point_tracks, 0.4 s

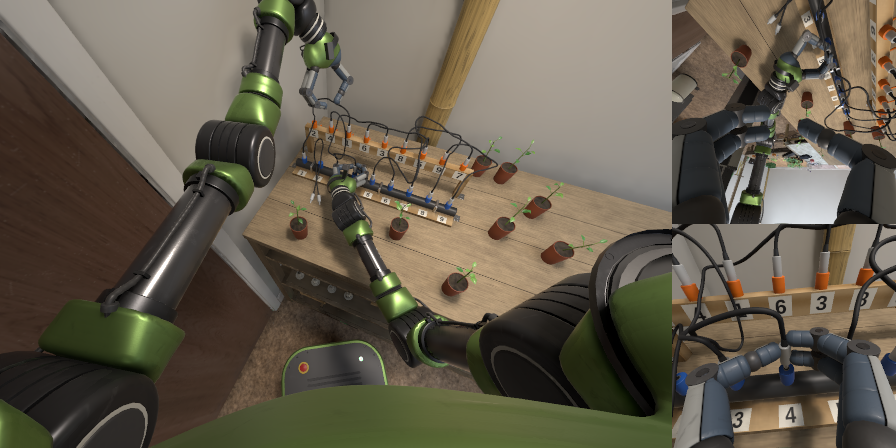R 68 -200 875, 43 -68 60, 90 36 -24, 5, tips 0 -11 128, 12 10 130, -12 12 130. L -15 -297 649, 14 81 58, 85 -39 34, 27, tips 0 23 129, 12 -22 131, -12 -21 130. Base. Camera 1610, 0 -51 -86
0: (340.3, 185.2, 0.803)
1: (351.5, 163.4, 0.877)
2: (358.3, 165.6, 0.872)
3: (0.000, -0.011, 0.128)
4: (0.012, 0.010, 0.130)
5: (-0.012, 0.012, 0.130)
10: (320.8, 49.2, 0.580)
11: (336.8, 103.7, 0.657)
12: (320.8, 108.1, 0.641)
13: (0.000, 0.023, 0.129)
14: (0.012, -0.022, 0.131)
15: (-0.012, -0.021, 0.130)
base: (0.000, 0.000, 0.000)

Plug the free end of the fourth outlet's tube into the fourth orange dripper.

0: (339.9, 187.4, 0.812)
1: (351.8, 165.6, 0.885)
2: (357.1, 167.4, 0.880)
3: (0.000, -0.002, 0.122)
4: (0.012, 0.003, 0.126)
5: (-0.012, 0.003, 0.126)
15: (-0.012, -0.021, 0.131)
